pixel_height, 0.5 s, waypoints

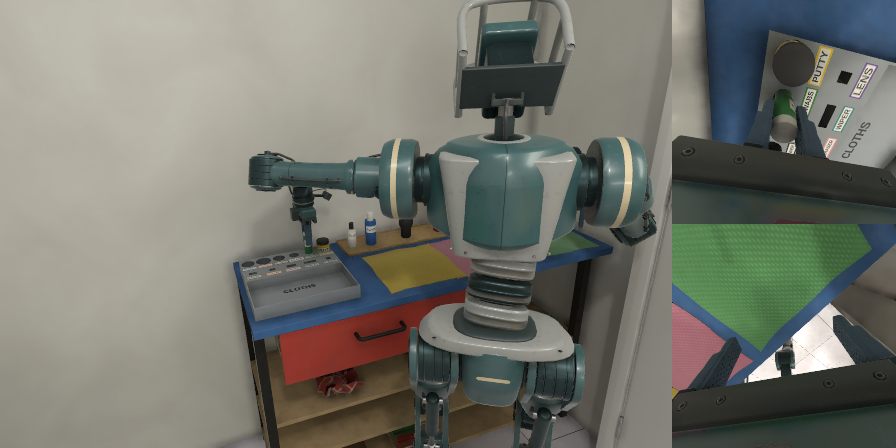R 672 582 1348, 0 100 0, 96 0 -27, 110. L -131 599 1365, 1 100 0, 31 -1 -95, 24. Base. Camera 685, -2 37 93, 100 6 0

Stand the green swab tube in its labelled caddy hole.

R559221103 L307241076500500500497 B500500500
